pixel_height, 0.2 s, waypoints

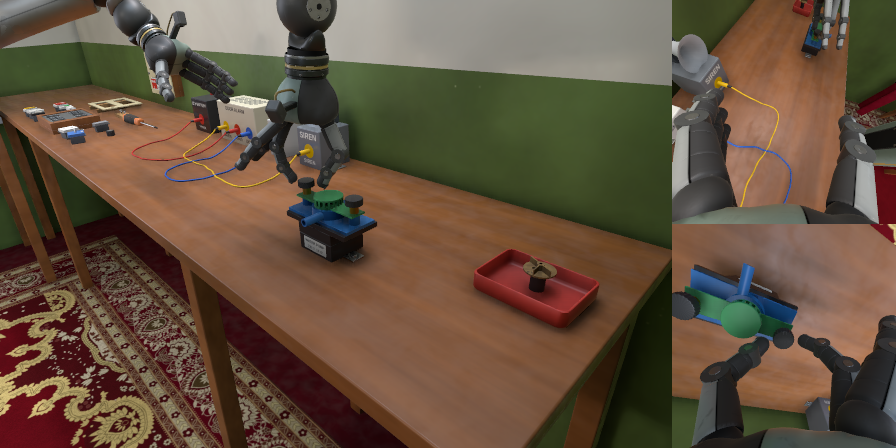R -56 231 640, -8 100 4, -94 -9 34, 33, tips 0 -27 144, 23 100 131, 0 24 146, -23 100 131. L -284 145 924, 63 59 -50, -56 -9 -82, 126, tips 0 76 145, 23 -74 147, 0 -74 147, -23 -74 147. Base. Camera 335, -2 44 90, 100 5 0

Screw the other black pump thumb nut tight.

R306174104500449500499t500501500i500502499m500500500r500502498 L198091190500500500500 B500500500
